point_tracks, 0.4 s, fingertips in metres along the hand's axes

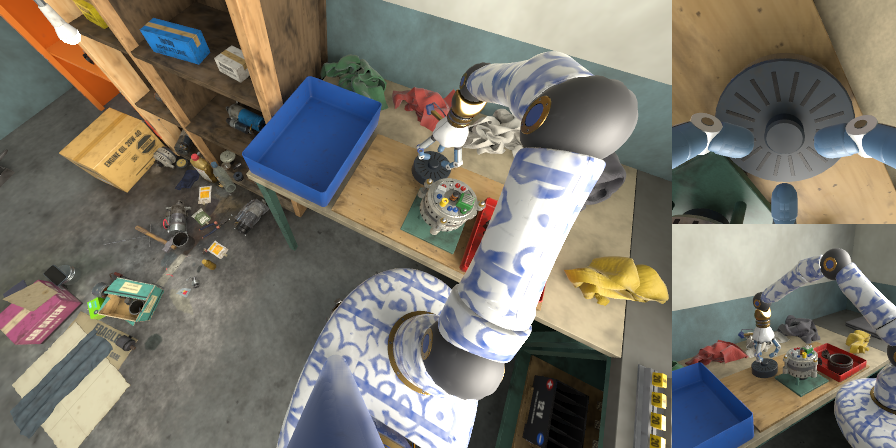R 304 -199 779, -1 41 91, 100 -3 2, 43, tips 0 -30 132, 26 15 132, -25 15 133. Base. Camera 711, 0 -40 -92
0: (452.2, 127.6, 0.670)
1: (425.0, 157.5, 0.778)
2: (445.7, 157.0, 0.780)
3 thumb: (0.000, -0.030, 0.132)
4 index: (0.026, 0.015, 0.132)
5 middle: (-0.025, 0.015, 0.133)
base: (0.000, 0.000, 0.000)

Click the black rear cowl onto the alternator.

0: (450.9, 130.0, 0.677)
1: (424.1, 159.1, 0.786)
2: (444.7, 158.6, 0.788)
5 middle: (-0.026, 0.015, 0.133)
